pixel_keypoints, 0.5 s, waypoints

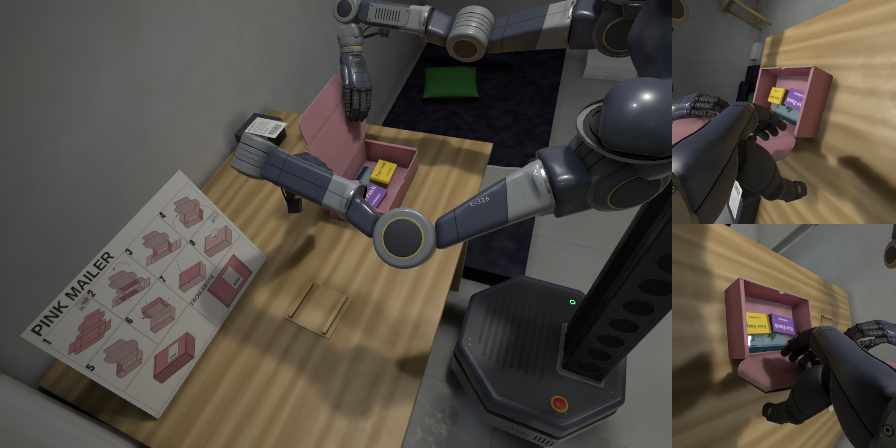R 49 -317 1132, -20 62 76, 38 76 -53, 68, tips 15 5 124, 21 88 125, 4 88 125, -13 89 122, -27 91 109. L -63 -66 943, -12 42 90, -86 41 -31, 74, tips 15 -2 124, 21 -92 125, 4 -91 125, -12 -92 122, -27 -92 108. Base. Camera 1613, -14 -64 -76

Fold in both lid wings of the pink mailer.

R528266501511312499523339503t500500500i500500500m499500500r500500500l500500499 L470389533450441534486429523t500500500i500499500m500500500r500500500l500498500 B500500500
